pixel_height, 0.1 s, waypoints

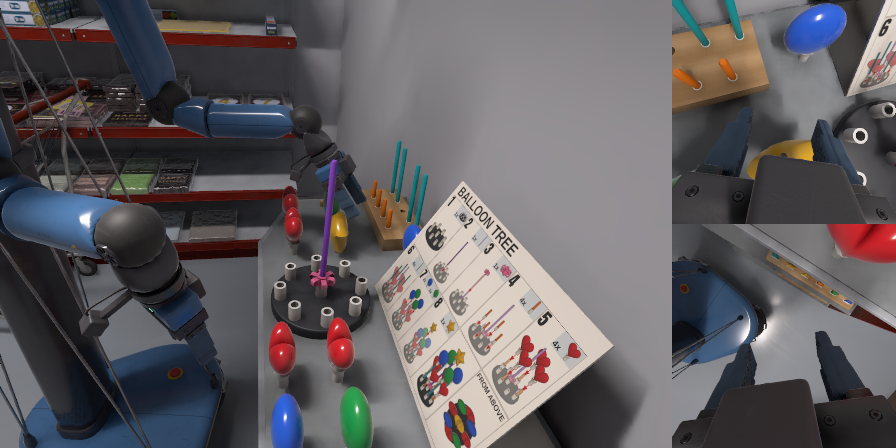R -192 500 443, 14 98 17, 76 0 -65, 63. L 74 480 857, 56 81 -17, -28 0 -96, 63. Base. Camera 622, 3 53 85, 100 -6 0

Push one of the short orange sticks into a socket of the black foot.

R192340122 L360199112500499500500 B500500500
